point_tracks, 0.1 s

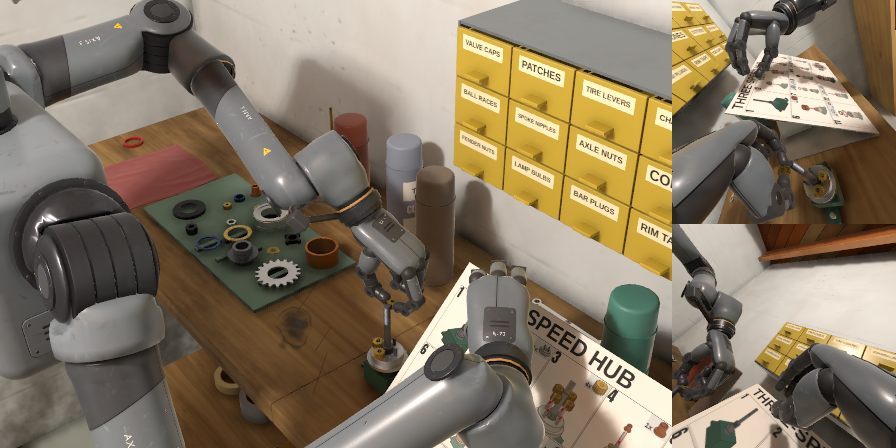R 182 94 1032, 19 2 98, 4 -100 1, 12, tips 17 32 124, 25 61 124, 6 61 124, -14 61 121. L 82 115 1200, 6 84 54, -84 -25 48, 2, tips 17 -32 108, 25 -57 109, 6 -44 67, -13 -41 60. Base. Camera 1780, -5 -84 -54
0: (485.1, 309.0, 0.914)
1: (486.0, 314.6, 1.032)
2: (487.1, 287.5, 1.033)
3: (0.017, 0.032, 0.124)
4: (0.025, 0.061, 0.124)
5: (0.006, 0.061, 0.124)
6: (-0.014, 0.061, 0.121)
10: (391.9, 233.9, 1.135)
11: (386.9, 303.0, 1.205)
12: (401.0, 307.8, 1.195)
13: (0.017, -0.032, 0.108)
14: (0.025, -0.057, 0.109)
15: (0.006, -0.044, 0.067)
16: (-0.013, -0.041, 0.060)
base: (0.000, 0.000, 0.000)

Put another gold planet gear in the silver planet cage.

0: (484.9, 309.4, 0.915)
1: (485.7, 314.9, 1.032)
2: (486.9, 287.8, 1.033)
3: (0.017, 0.032, 0.123)
4: (0.025, 0.061, 0.125)
5: (0.006, 0.061, 0.125)
10: (392.1, 250.2, 1.149)
11: (387.9, 317.7, 1.219)
12: (400.7, 322.2, 1.209)
13: (0.018, -0.034, 0.106)
14: (0.025, -0.054, 0.107)
